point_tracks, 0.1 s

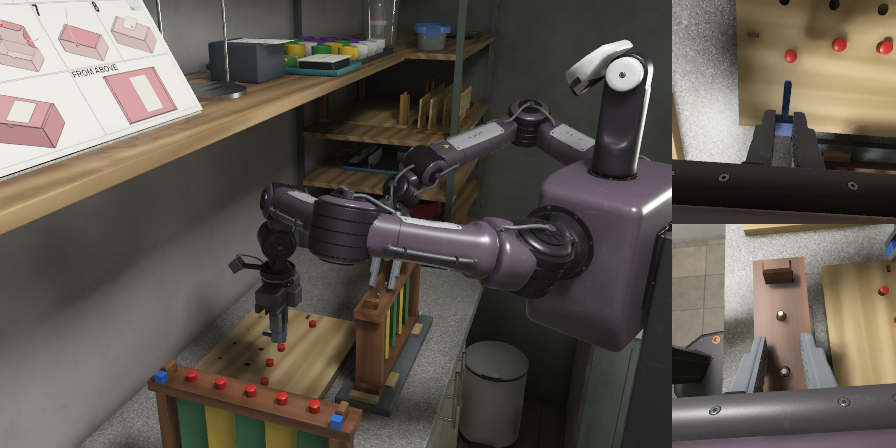R 98 125 1294, -22 94 -26, -94 -13 32, 30. L -115 223 1246, -1 93 37, 36 -34 87, 15. Base. Camera 828, 0 -93 -37
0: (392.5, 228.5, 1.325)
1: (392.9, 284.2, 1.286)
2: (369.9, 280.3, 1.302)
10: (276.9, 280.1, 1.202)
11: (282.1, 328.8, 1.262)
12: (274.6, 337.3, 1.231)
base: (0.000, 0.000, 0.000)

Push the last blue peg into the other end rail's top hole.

0: (392.3, 232.9, 1.327)
1: (393.2, 288.8, 1.289)
2: (370.2, 285.0, 1.305)
10: (289.4, 257.2, 1.204)
11: (293.1, 308.6, 1.257)
12: (289.0, 313.2, 1.239)
